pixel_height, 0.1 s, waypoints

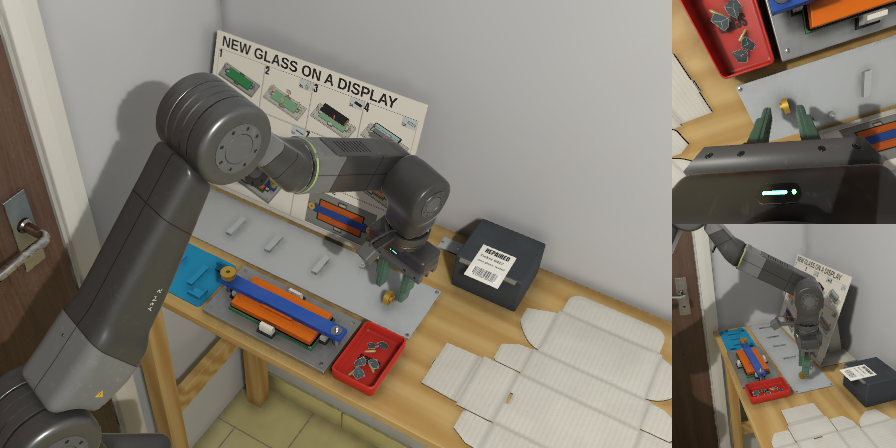R 117 1006 896, -9 99 5, -73 -10 67, 35. Camera 1051, 2 69 72, 100 -2 0

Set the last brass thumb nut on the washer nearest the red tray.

R387283045489464481500
